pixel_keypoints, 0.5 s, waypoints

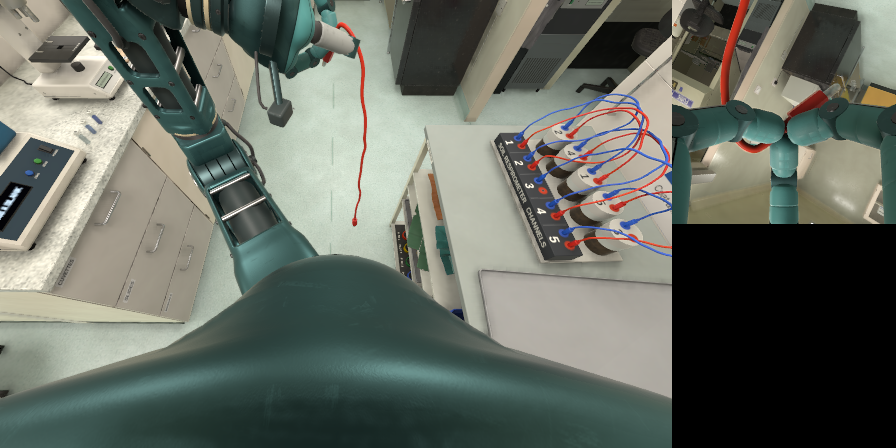R -1 -244 330, 57 -33 75, -76 -57 32, 4, tips 0 -9 138, 10 6 134, -8 5 138. Base. Head 0 63. Camera 1563, 0 -46 -89

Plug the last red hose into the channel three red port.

R428180511504226510493219506t500506496i500500500m507496495 B587500501 E501500
